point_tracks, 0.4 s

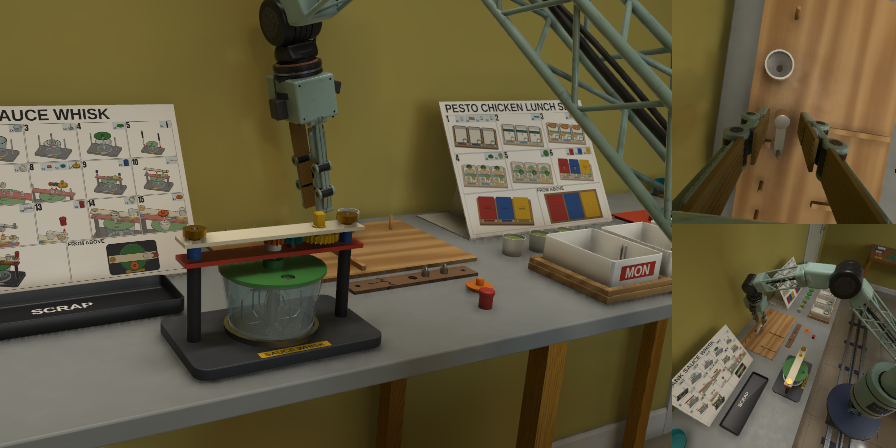R -38 -51 1433, 12 92 37, 51 26 -82, 42. Base. Camera 1303, 6 -96 -28
0: (306.8, 136.9, 1.389)
1: (307.8, 193.0, 1.459)
2: (323.4, 200.6, 1.408)
base: (0.000, 0.000, 0.000)

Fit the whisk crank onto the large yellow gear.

0: (305.9, 151.0, 1.396)
1: (306.8, 206.0, 1.467)
2: (322.4, 214.1, 1.416)
